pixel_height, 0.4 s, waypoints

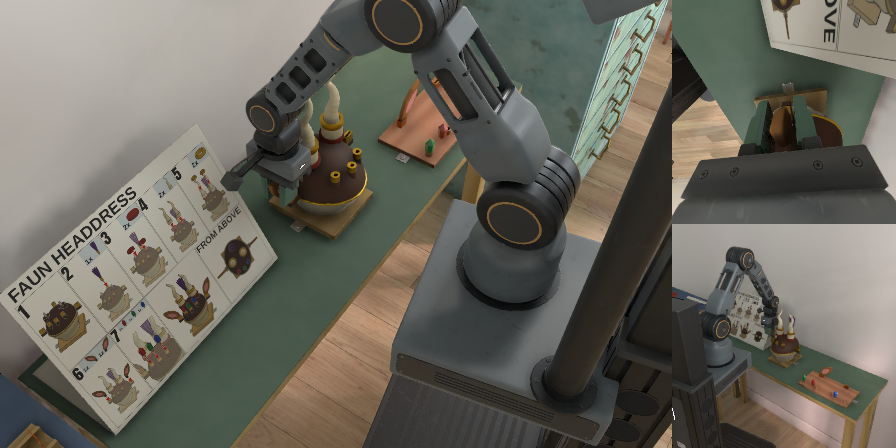R -97 1013 897, -2 100 -4, -83 1 56, 24. Base. Camera 1152, 0 78 63, 100 0 0

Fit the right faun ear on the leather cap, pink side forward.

R293157222500485500506 B500500500
